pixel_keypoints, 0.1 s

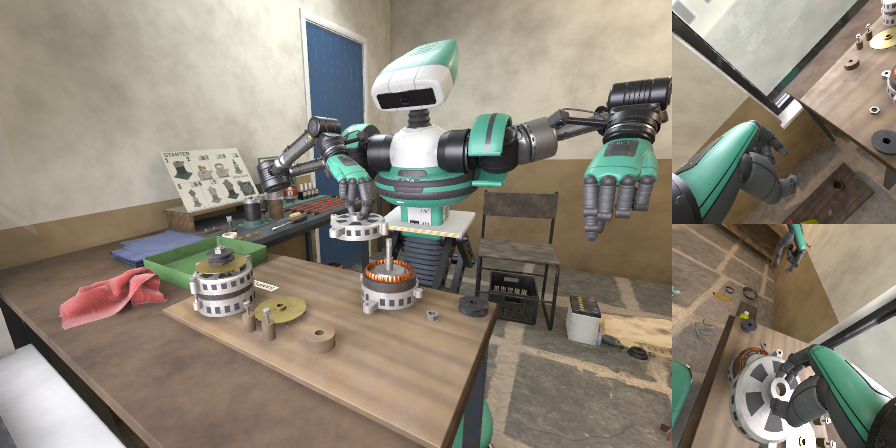R 50 -27 743, 4 97 26, 54 19 -82, 27, tips 16 25 124, 24 67 126, 7 67 125, -10 43 56, -22 41 51. L 404 6 495, 5 97 25, 72 -21 66, 19, tips 15 -23 124, 15 -71 125, 6 -44 74, -10 -40 66, -21 -39 60. Base. Camera 371, -5 -97 -25

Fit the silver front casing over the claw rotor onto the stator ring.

R537391455533471449542474463t502526491i498486496m499488495r500499500l501499501 L769387500759500503754509497t500500500i500500500m500500500r500500499l500500500 B500500500
